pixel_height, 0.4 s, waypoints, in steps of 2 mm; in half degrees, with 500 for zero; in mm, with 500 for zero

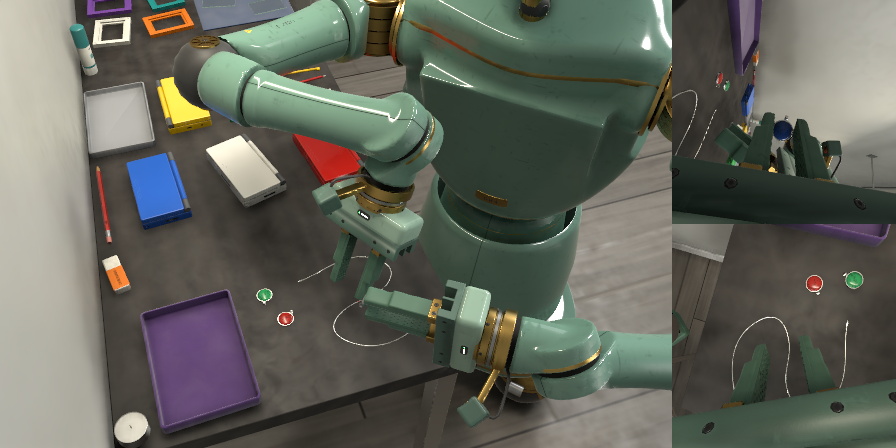R 15 676 507, -27 92 -30, -74 0 68, 32. L 42 618 428, -93 4 35, -7 -99 -7, 21. Camera 1515, -1 75 67, 100 1 0

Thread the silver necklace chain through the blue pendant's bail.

R349288411500500500477 L376304449500500500496
